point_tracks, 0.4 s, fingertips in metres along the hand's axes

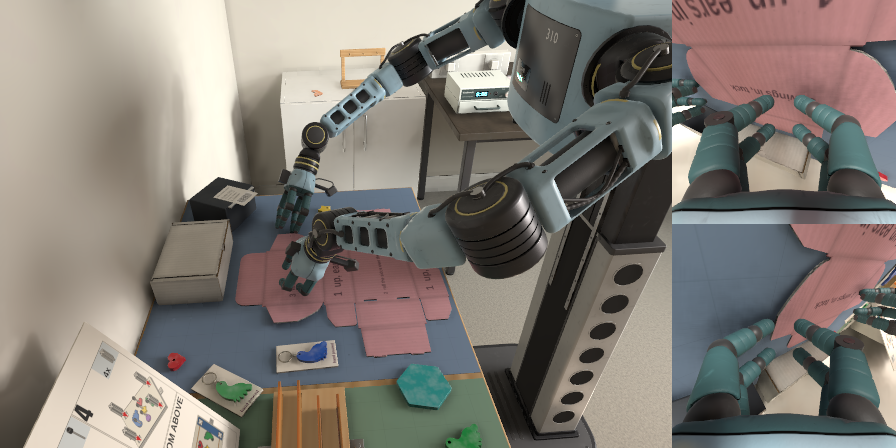R -114 2 1119, -29 95 -12, 32 -2 -95, 19, tips 19 -18 131, 19 18 131, -19 18 131, -19 -18 131. L -87 105 966, -41 44 80, -12 84 -53, 19, tips 19 18 131, 19 -18 131, -19 -18 131, -19 18 131. Base. Camera 690, -2 -81 -59
0: (301.7, 176.5, 1.132)
1: (285.1, 224.2, 1.137)
2: (288.7, 223.9, 1.100)
3 thumb: (0.019, -0.018, 0.131)
4 index: (0.019, 0.018, 0.131)
5 middle: (-0.019, 0.018, 0.131)
6 ring: (-0.019, -0.018, 0.131)
10: (314.3, 251.4, 0.870)
11: (291.0, 283.2, 0.955)
12: (294.1, 265.9, 0.976)
13 thumb: (0.019, 0.018, 0.131)
14 index: (0.019, -0.018, 0.131)
15 middle: (-0.019, -0.018, 0.131)
16 ring: (-0.019, 0.018, 0.131)
base: (0.000, 0.000, 0.000)

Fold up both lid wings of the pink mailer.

0: (300.6, 173.0, 1.103)
1: (284.7, 222.1, 1.094)
2: (287.9, 220.8, 1.066)
3 thumb: (0.019, -0.017, 0.131)
10: (315.3, 255.4, 0.880)
11: (292.0, 286.5, 0.966)
12: (295.1, 269.2, 0.987)
